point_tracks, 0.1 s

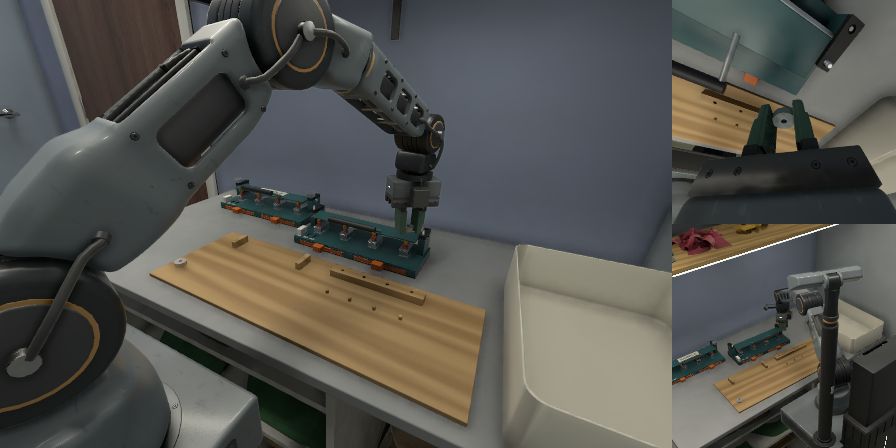R 152 3 635, -1 92 40, 99 -4 13, 23. Base. Camera 377, 1 -91 -41
0: (413.9, 168.1, 0.587)
1: (397.1, 224.9, 0.633)
2: (416.9, 224.1, 0.638)
base: (0.000, 0.000, 0.000)

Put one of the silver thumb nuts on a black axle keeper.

0: (426.8, 164.6, 0.615)
1: (412.0, 219.8, 0.659)
2: (427.1, 217.6, 0.670)
